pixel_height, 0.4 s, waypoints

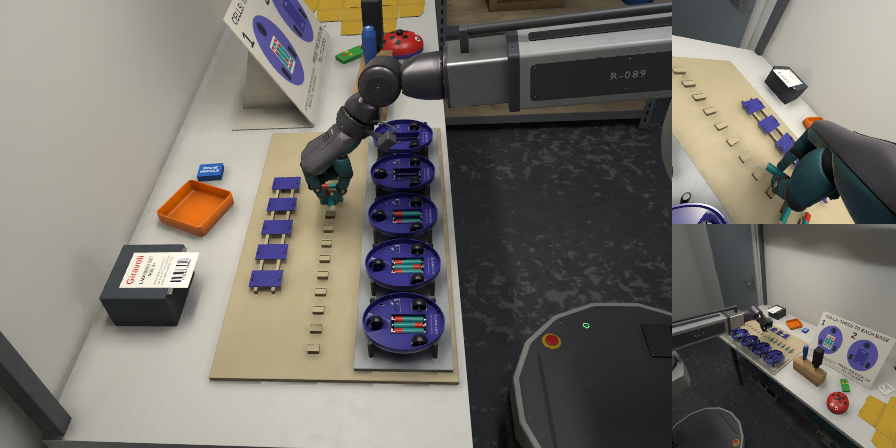R -81 701 798, 1 100 -1, -98 1 -18, 0, tips 15 37 121, 17 58 122, 7 33 74, -8 29 68, -17 31 60. Base. Camera 778, -7 69 72, 100 10 0

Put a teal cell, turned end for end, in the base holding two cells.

R354189087502588500500t501506498i501495499m500500500r500500499l501500502 B500500500
